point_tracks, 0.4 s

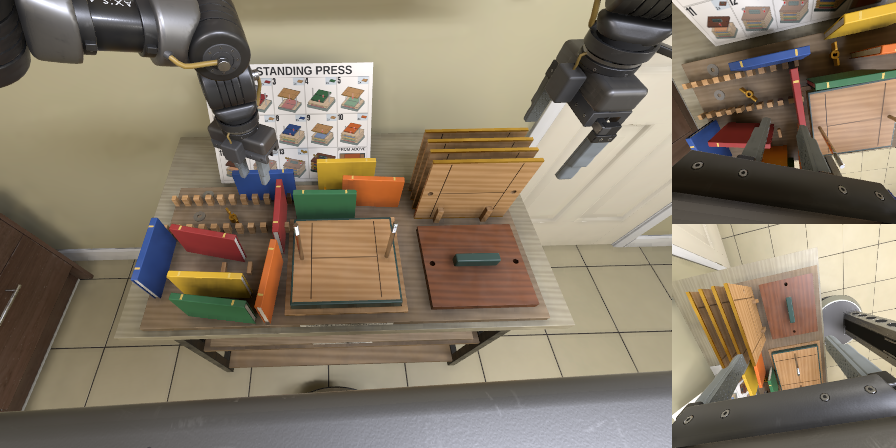R 315 -123 485, 0 55 84, 6 84 -55, 110. L -165 -101 665, -1 54 84, 92 33 -20, 38. Base. Camera 721, 0 -55 -84
0: (604.4, 61.8, 0.385)
1: (531.6, 111.0, 0.521)
2: (568.2, 172.7, 0.450)
10: (239.7, 126.4, 0.564)
11: (266.1, 177.5, 0.659)
12: (241.1, 169.0, 0.670)
base: (0.000, 0.000, 0.000)

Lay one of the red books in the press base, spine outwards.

0: (604.6, 61.8, 0.384)
1: (531.7, 111.0, 0.520)
2: (568.3, 172.8, 0.449)
10: (259.9, 157.3, 0.596)
11: (284.4, 197.9, 0.696)
12: (257.2, 197.5, 0.697)
